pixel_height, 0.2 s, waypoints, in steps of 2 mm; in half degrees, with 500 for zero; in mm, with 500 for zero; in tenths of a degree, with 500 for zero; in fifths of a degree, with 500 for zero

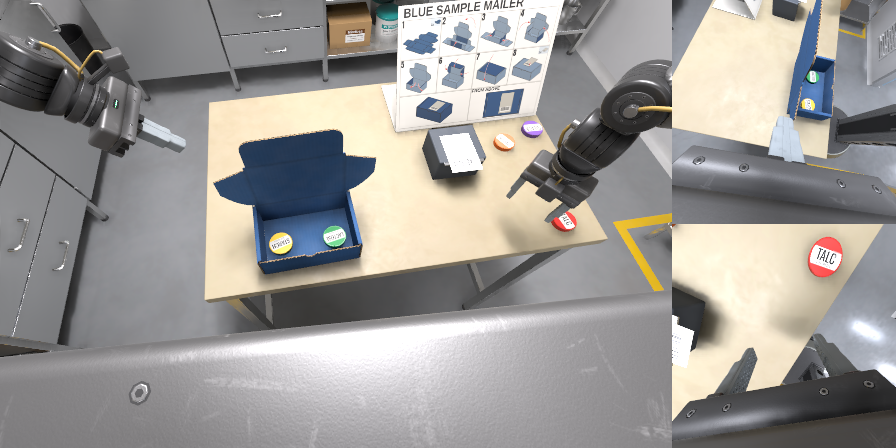R 421 617 361, 0 100 0, 75 0 -67, 80. L -282 457 391, 61 79 11, 17 0 -98, 0. Base. Head -6 63. Camera 1577, 0 89 45, 100 0 0

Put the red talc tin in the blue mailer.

R547203477501529500500 L176143560500500500501 B500500500
